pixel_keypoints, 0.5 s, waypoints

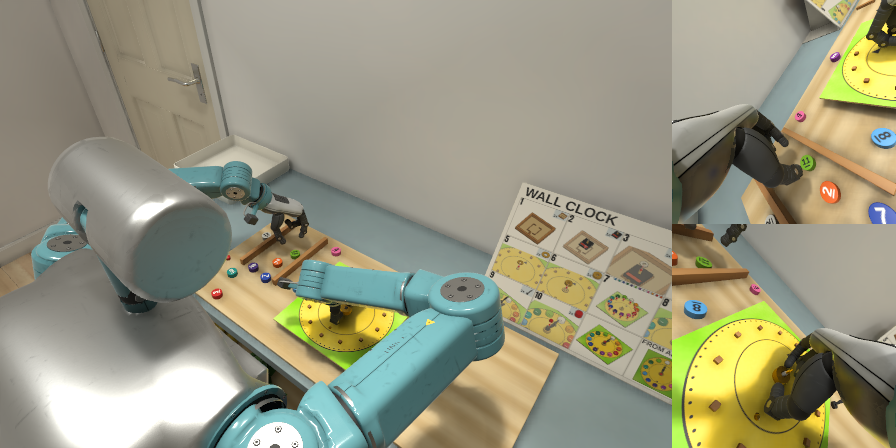R 25 194 971, 5 78 62, 58 -53 62, 18, tips 18 24 107, 17 69 108, 7 44 67. L -112 32 1120, 4 78 63, -90 30 -31, 21, tips 15 -22 124, 15 -72 126, 6 -44 74. Base. Camera 801, -4 -78 -62

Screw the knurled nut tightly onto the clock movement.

R508571502512635502508621502t499501500i500499500m500500507 L450460500449520501462515499t500501500i500499499m500500500
